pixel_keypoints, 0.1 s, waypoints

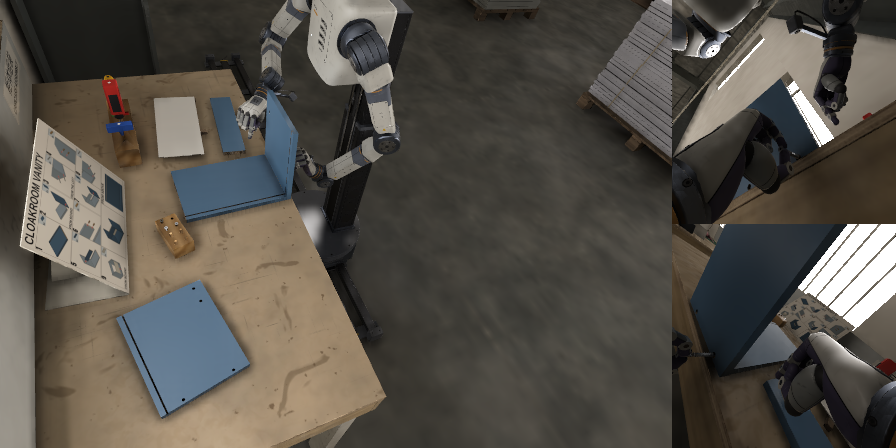R -309 -317 1471, -32 87 37, -25 30 -92, 0, tips 21 44 80, 17 47 124, 6 44 75, -10 41 66, -23 39 60. L -198 -232 1493, -87 19 -45, -24 65 73, 0, tips 18 -36 106, 19 -54 108, 6 -45 63, -10 -43 56, -22 -41 51. Base. Camera 1888, 16 -63 -76

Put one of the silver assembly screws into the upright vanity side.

R422318500415366500412367500t501501500i500501501m500499500r500500501l500500500 L473398499t501494497i501505497m500500500r500500500l501500501 B500500500
